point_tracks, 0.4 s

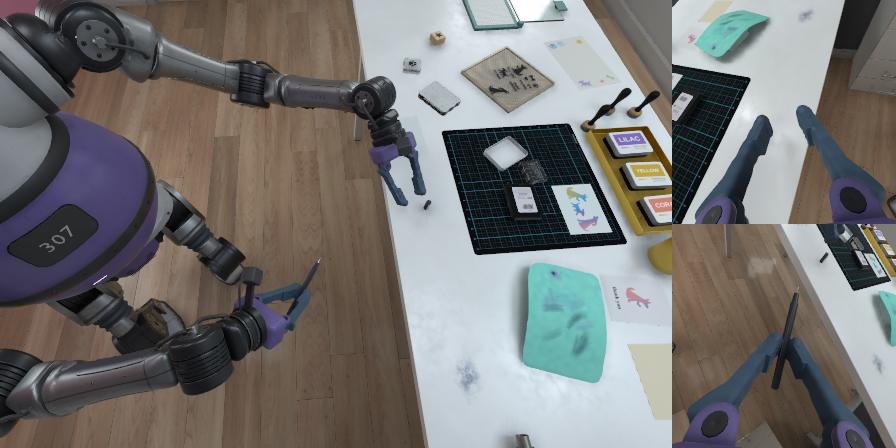R -69 131 609, 52 -22 82, 82 40 -41, 7. L 158 -65 701, 41 86 32, -84 49 -24, 32. Camera 706, 0 -42 -91
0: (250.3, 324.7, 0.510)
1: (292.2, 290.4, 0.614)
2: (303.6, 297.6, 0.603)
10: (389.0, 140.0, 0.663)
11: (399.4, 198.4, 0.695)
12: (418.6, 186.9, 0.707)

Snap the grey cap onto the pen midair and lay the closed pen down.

0: (237.6, 339.6, 0.509)
1: (280.0, 297.1, 0.610)
2: (288.0, 304.0, 0.606)
10: (394.0, 144.9, 0.701)
11: (413.7, 196.1, 0.735)
12: (427.3, 181.4, 0.752)
